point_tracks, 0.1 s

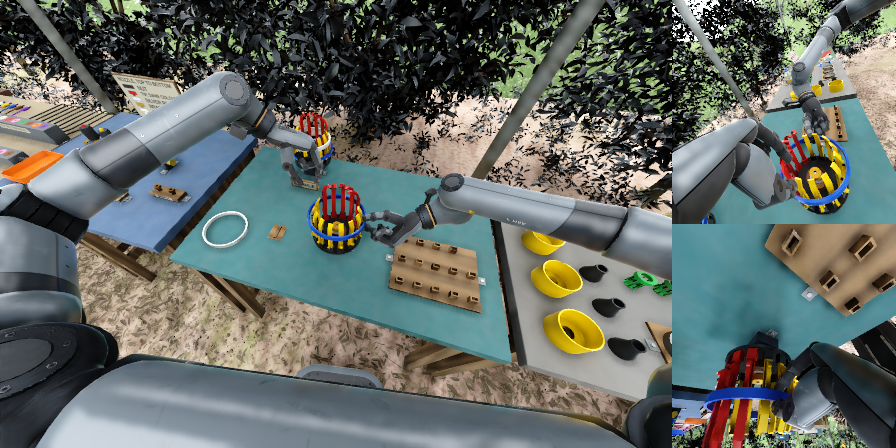R 82 -1 608, -97 -22 10, -15 87 46, 1, tips 17 32 123, 24 55 124, 6 45 63, -14 43 56. L -71 -113 552, 15 77 62, -96 27 -10, 12, tips 16 -27 123, 25 -67 125, 6 -44 75, -13 -40 67. Base. Camera 623, 0 -61 -79
0: (409.7, 232.6, 0.596)
1: (366.1, 219.3, 0.603)
2: (364.5, 226.1, 0.612)
3: (0.017, 0.032, 0.123)
4: (0.024, 0.055, 0.124)
5: (0.006, 0.045, 0.063)
6: (-0.014, 0.043, 0.056)
10: (293.4, 127.0, 0.478)
11: (300.2, 178.9, 0.551)
12: (312.6, 175.8, 0.554)
13: (0.016, -0.027, 0.123)
14: (0.025, -0.067, 0.125)
15: (0.006, -0.044, 0.075)
16: (-0.013, -0.040, 0.067)
base: (0.000, 0.000, 0.000)

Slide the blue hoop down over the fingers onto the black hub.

0: (409.0, 233.9, 0.601)
1: (365.8, 220.8, 0.608)
2: (364.3, 227.2, 0.617)
3: (0.021, 0.050, 0.117)
4: (0.023, 0.039, 0.117)
10: (293.5, 127.0, 0.478)
11: (300.2, 178.9, 0.551)
12: (312.6, 175.7, 0.554)
14: (0.026, -0.066, 0.125)
15: (0.006, -0.044, 0.074)
